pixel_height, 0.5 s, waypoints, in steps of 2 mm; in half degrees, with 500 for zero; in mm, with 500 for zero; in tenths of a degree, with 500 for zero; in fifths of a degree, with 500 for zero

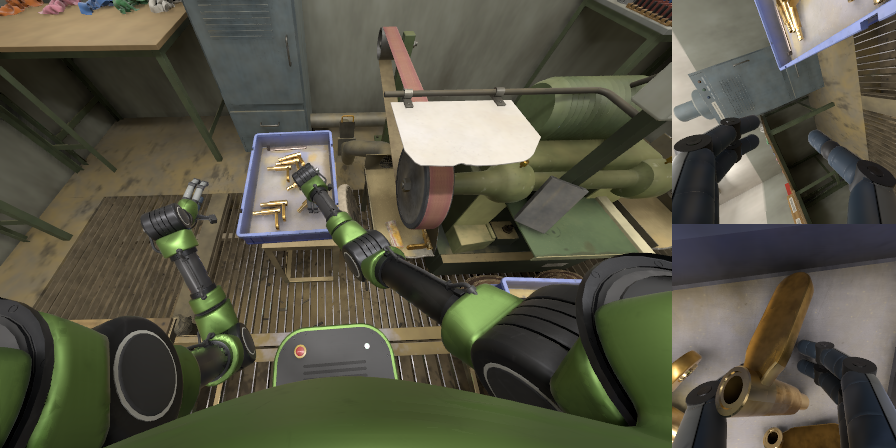R -93 777 575, 2 100 -7, 4 -7 -100, 30, tips 0 -25 146, 12 23 148, -12 21 148. L -447 576 481, -7 27 96, -41 87 -28, 51, tips 0 35 145, 12 -34 147, -12 -34 147. Base. Head -4 58. Camera 1283, 0 85 53, 100 0 0

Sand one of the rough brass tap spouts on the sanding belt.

R312203253502490502530t500485498i500513498m500514498 L200191354500500500501t500499499i500500499m500500499 B500500500 E495499
